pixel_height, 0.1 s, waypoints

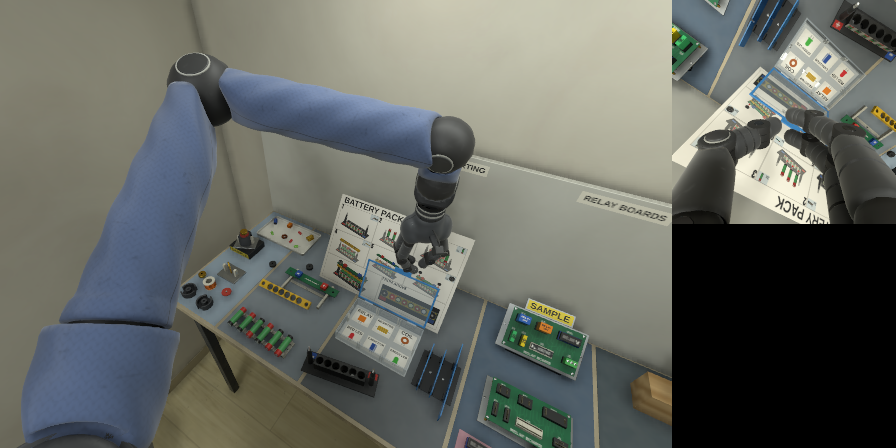R 210 576 528, 6 99 12, -100 7 -4, 3, tips 0 -14 175, 15 11 177, -15 11 177. Base. Camera 845, 1 65 76, 100 -1 0

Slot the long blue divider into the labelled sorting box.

R430284240498518508505t500498501i500504501m500504501 B500500500
